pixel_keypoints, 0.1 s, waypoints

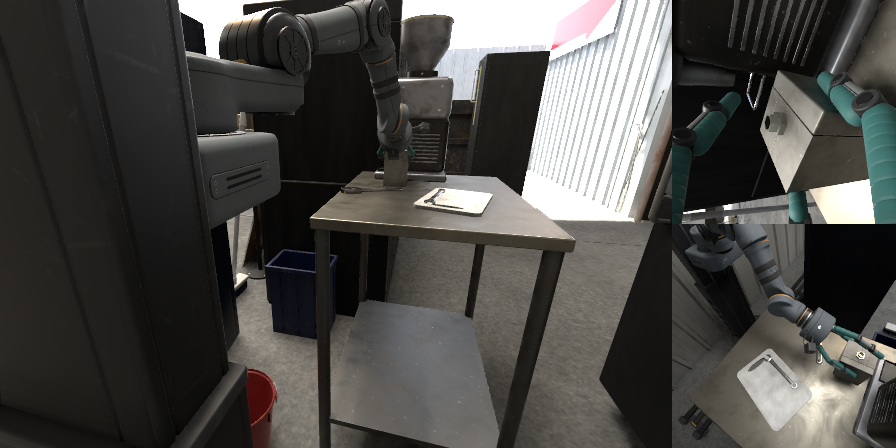R 219 -259 1097, 24 6 97, 79 57 -23, 94. Base. Camera 1101, 0 -95 -32

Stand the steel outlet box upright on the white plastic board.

R558362482549370482572389486 B500500500
